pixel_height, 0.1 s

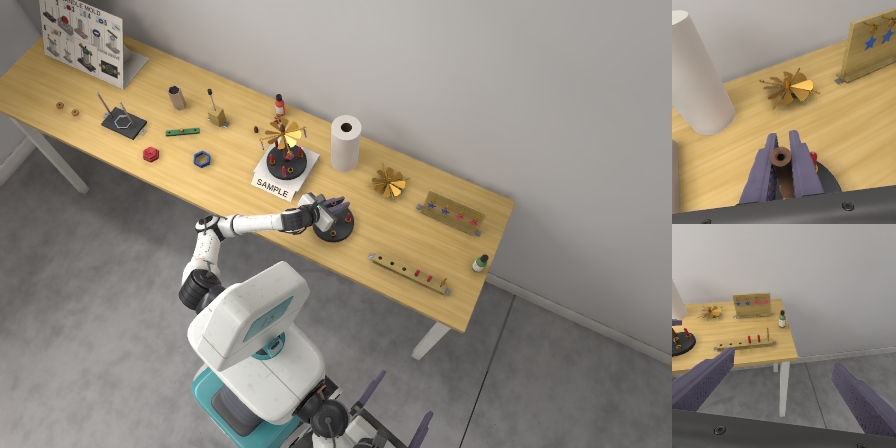R 182 1238 121, 51 53 68, 76 9 -64, 128. L 55 1539 772, 61 59 53, 67 -2 -74, 15. Base. Camera 1642, 2 91 41, 100 -2 0

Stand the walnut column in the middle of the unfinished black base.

R403396404 L342202098500496500491 B500500500
